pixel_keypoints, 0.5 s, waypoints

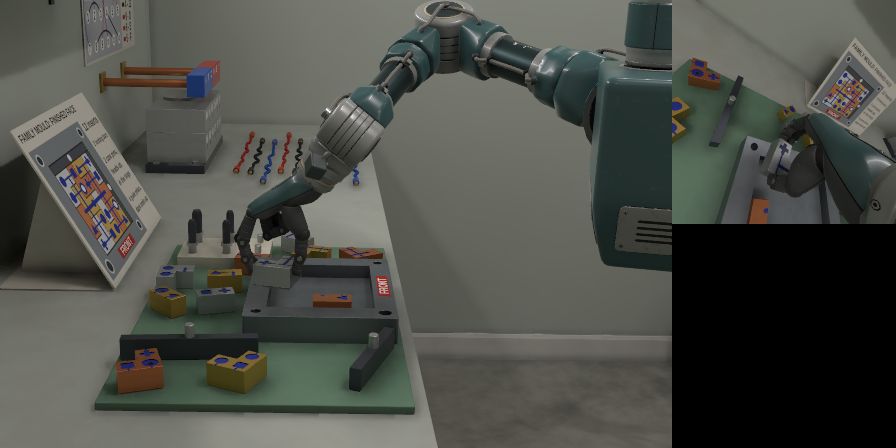R -89 57 1269, -2 96 29, -96 -9 25, 49, tips 16 13 125, 23 78 125, 7 78 125, -10 42 56, -22 41 51. Base. Camera 1382, 2 -96 -29

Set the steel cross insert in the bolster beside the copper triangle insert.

R469435505487553518452559489t503535491i498481496m499481494r500500500l501500500 B500500500
